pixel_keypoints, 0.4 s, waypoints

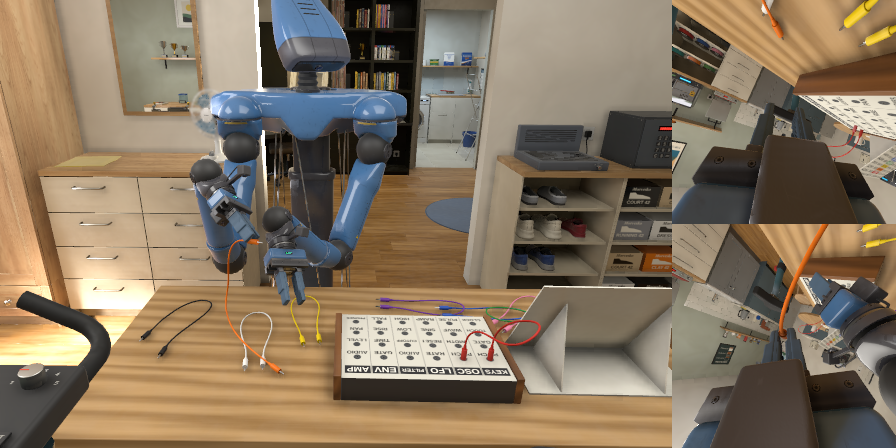R -196 27 994, 58 69 -44, 39 25 89, 10. L -99 173 1015, 24 82 -53, 87 7 50, 28. Base. Camera 1469, 1 -94 -35

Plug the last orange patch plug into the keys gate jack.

R387469499407521502412524493 L429584534447646526427650534 B500500500
